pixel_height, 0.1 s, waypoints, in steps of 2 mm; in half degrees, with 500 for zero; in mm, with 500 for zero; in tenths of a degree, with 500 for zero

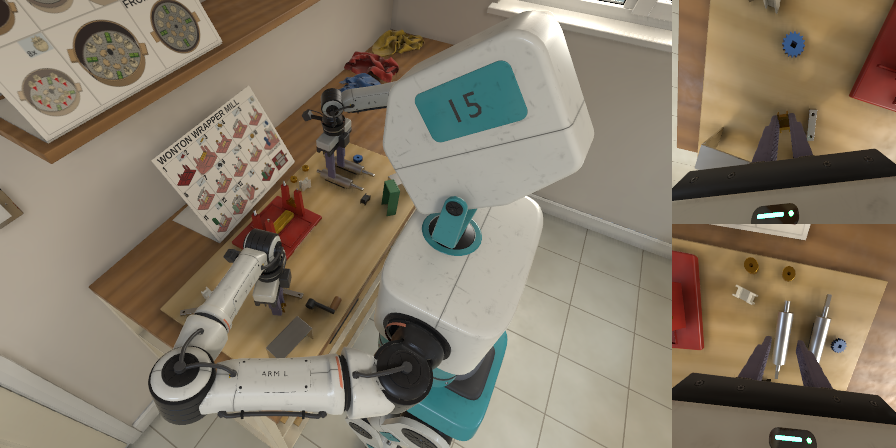R 2 839 940, 5 100 8, 52 -9 85, 47. L -147 875 458, 1 100 0, 10 0 99, 19. Base. Camera 1773, 0 77 64, 100 0 0

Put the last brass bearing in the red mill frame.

R336168467500499500500 L276302458500500500492 B500500500
